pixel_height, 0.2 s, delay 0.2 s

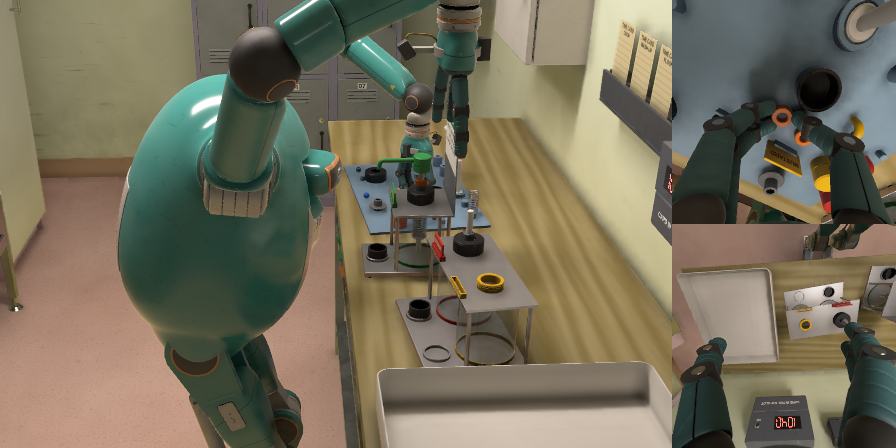R 167 419 1192, 0 100 0, -4 0 100, 126, tips 0 -75 146, 12 74 147, -12 74 147. L 192 843 1944, 1 100 0, 66 -1 -75, 16, tips 0 17 145, 12 -16 147, -12 -15 147. Base. Camera 868, 0 43 90, 100 0 0

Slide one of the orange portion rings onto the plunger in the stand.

R451128450 L415179058500500500485t500495498i500504499m500505499 B500500500
